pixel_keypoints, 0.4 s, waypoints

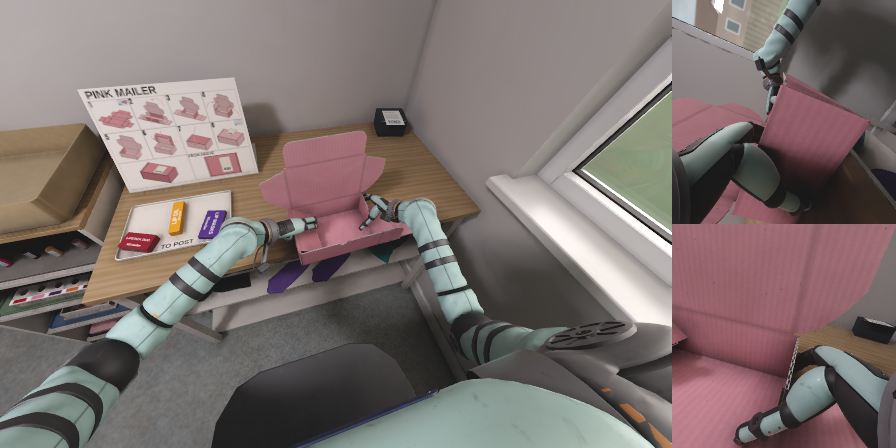R 79 -31 720, -63 46 63, -16 -87 47, 81, tips 25 -12 102, 17 91 103, 3 90 104. L -97 22 650, 14 14 98, -89 46 6, 64, tips 13 -2 104, 18 -79 105, 4 -76 105. Base. Camera 1369, 3 -59 -80

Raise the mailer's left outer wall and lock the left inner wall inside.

R551457504526506506519467504t481498499i501502499m500502500 L454500502455517498475504506t500493500i500507500m500504500 B500500500
